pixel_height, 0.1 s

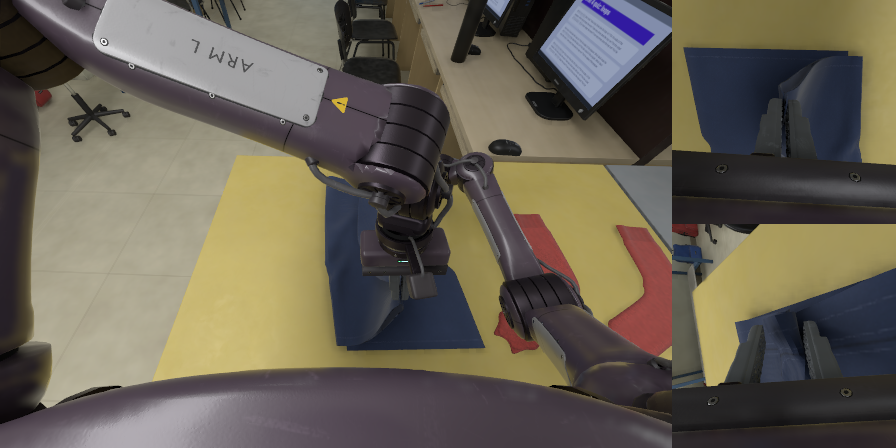R 100 559 542, -66 59 45, 64 77 -7, 33. L 102 412 153, 13 97 -21, -99 14 5, 4. Base. Head 0 55. Camera 739, 0 82 57, 100 0 0

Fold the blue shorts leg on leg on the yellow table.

R369179180500500500500 L399290327500500500496 B500500500
